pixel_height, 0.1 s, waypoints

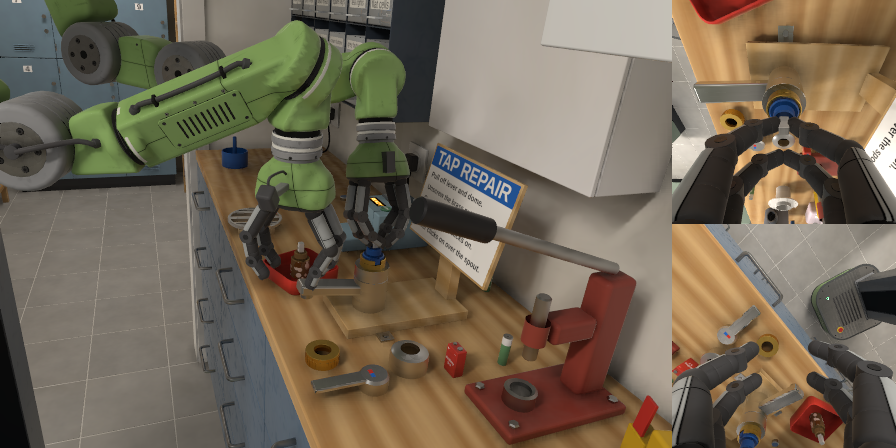R -36 315 592, 0 100 0, -96 0 29, 48, tips 18 -32 147, 18 32 146, -18 32 147, -18 -32 146. L 89 330 734, 10 96 -28, 94 0 35, 3, tips 18 9 146, 18 -10 147, -18 -5 145, -18 5 145. Base. Camera 477, 2 39 92, 100 -6 0

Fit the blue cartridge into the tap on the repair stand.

R292267162500500500501t500500500i500500500m500500500r500501500 L378239144500499500497t500477488i500531482m500525483r500475483 B500500500
